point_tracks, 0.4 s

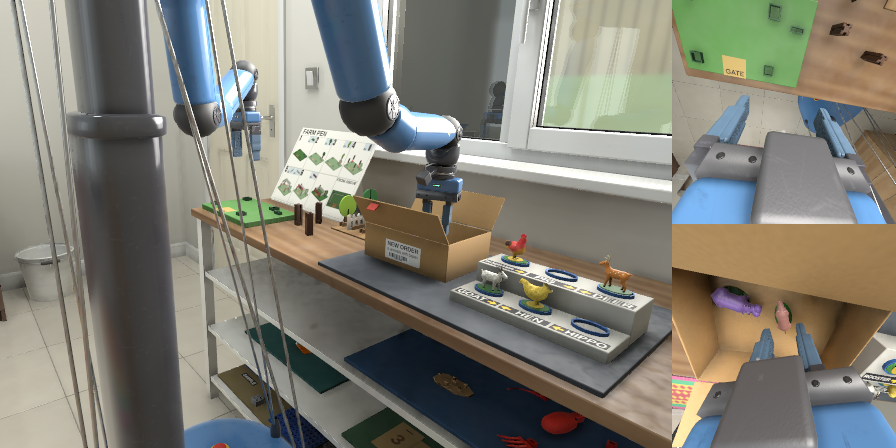R 234 12 1072, -3 97 26, 90 14 -42, 34. L -263 -203 1330, -2 96 27, 64 22 -74, 94. Base. Camera 372, 3 -96 -26
0: (439.1, 177.6, 1.041)
1: (423.4, 226.5, 1.083)
2: (446.1, 229.8, 1.061)
10: (243.9, 111.2, 1.298)
11: (255.0, 155.7, 1.288)
12: (235.7, 151.4, 1.372)
base: (0.000, 0.000, 0.000)

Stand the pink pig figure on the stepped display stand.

0: (439.0, 179.5, 1.042)
1: (423.2, 228.3, 1.084)
2: (445.9, 231.6, 1.062)
10: (243.8, 111.3, 1.298)
11: (255.0, 155.7, 1.288)
12: (235.7, 151.5, 1.372)
